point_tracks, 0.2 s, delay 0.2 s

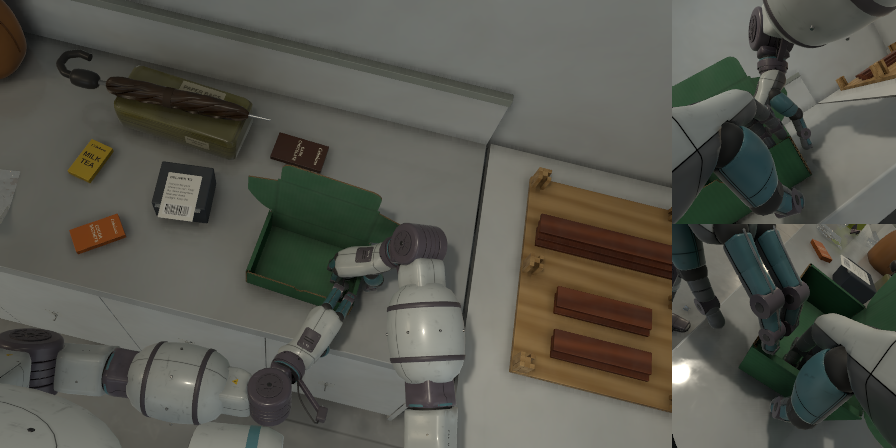R 45 134 1400, 2 45 89, -97 -21 12, 28, tips 21 34 153, 29 82 154, 5 82 154. L -2 198 1332, 23 -12 97, -42 88 21, 74, tips 21 -12 153, 31 -111 154, 6 -103 154. Base. Camera 1342, 9 -42 -90
0: (355.8, 261.8, 1.293)
1: (365.4, 285.1, 1.398)
2: (344.7, 280.5, 1.403)
3: (0.021, 0.034, 0.153)
4: (0.029, 0.082, 0.154)
5: (0.005, 0.082, 0.154)
10: (319.5, 332.4, 1.216)
11: (324.6, 334.9, 1.342)
12: (343.3, 297.2, 1.322)
13: (0.021, -0.012, 0.153)
14: (0.031, -0.111, 0.154)
15: (0.006, -0.103, 0.154)
base: (0.000, 0.000, 0.000)

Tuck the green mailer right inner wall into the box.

0: (356.5, 261.0, 1.295)
1: (366.1, 284.5, 1.400)
2: (345.2, 279.9, 1.405)
4: (0.029, 0.082, 0.155)
10: (322.6, 329.1, 1.224)
11: (325.7, 331.3, 1.347)
12: (340.8, 302.4, 1.338)
14: (0.030, -0.067, 0.148)
15: (0.006, -0.104, 0.154)
